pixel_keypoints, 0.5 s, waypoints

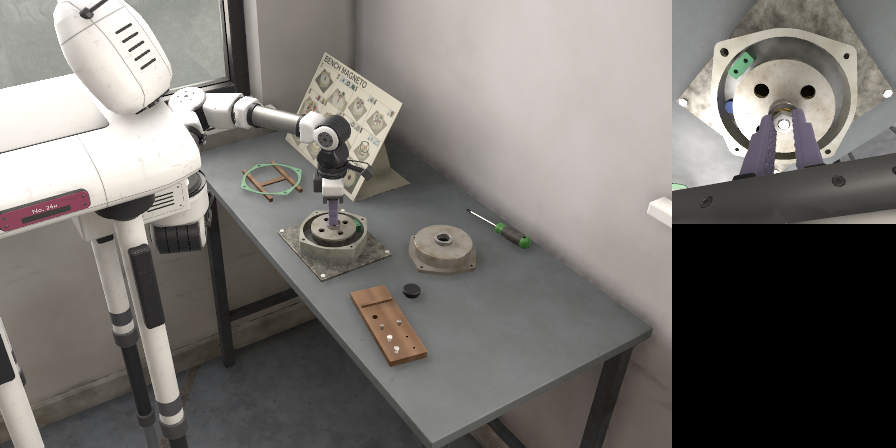R -7 -18 1738, 0 82 57, 1 57 -82, 18. Base. Camera 1065, 0 -82 -57

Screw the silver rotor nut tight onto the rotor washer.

R496423500499486494492489506
